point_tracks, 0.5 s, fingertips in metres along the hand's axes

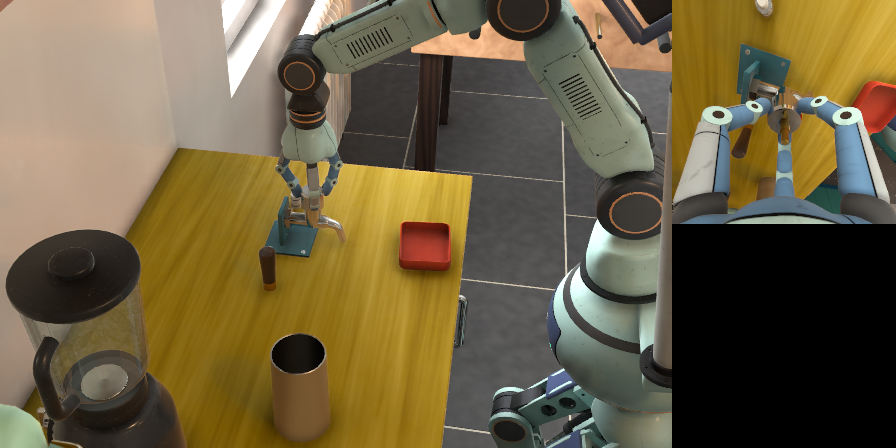R -42 -53 1496, 3 78 63, 92 23 -32, 36, tips 0 -26 147, 23 14 147, -22 13 147. Base. Camera 1906, -1 -78 -63
0: (307.7, 134.5, 1.420)
1: (296.6, 189.2, 1.505)
2: (325.8, 196.1, 1.487)
3 thumb: (0.000, -0.026, 0.147)
4 index: (0.023, 0.014, 0.147)
5 middle: (-0.022, 0.013, 0.147)
base: (0.000, 0.000, 0.000)

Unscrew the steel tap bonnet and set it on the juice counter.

0: (307.8, 134.3, 1.420)
1: (304.1, 181.8, 1.520)
2: (318.5, 203.6, 1.470)
3 thumb: (0.000, -0.032, 0.146)
4 index: (0.028, 0.017, 0.146)
5 middle: (-0.028, 0.016, 0.146)
